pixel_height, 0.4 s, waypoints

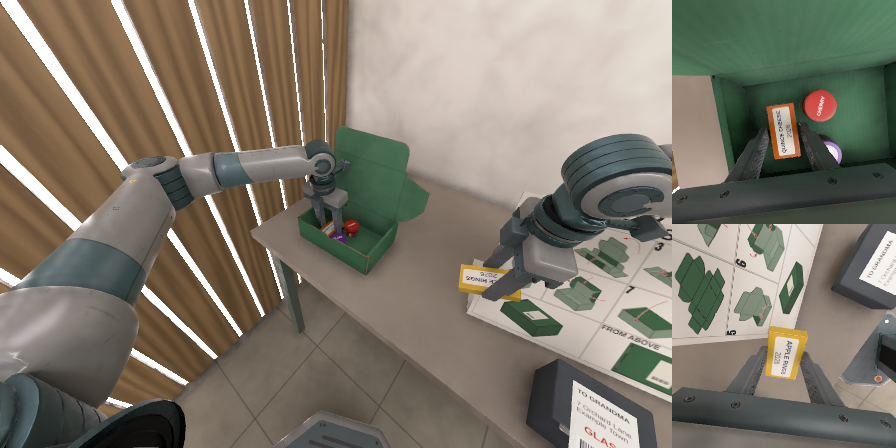R 306 380 256, 4 98 17, -39 17 -90, 57. L -19 507 540, 8 99 11, 79 0 -61, 55. Base. Head 13 42. Camera 527, 0 67 74, 100 0 0

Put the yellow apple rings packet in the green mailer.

R483275145502509501497 L327201118500507500500 B500500500
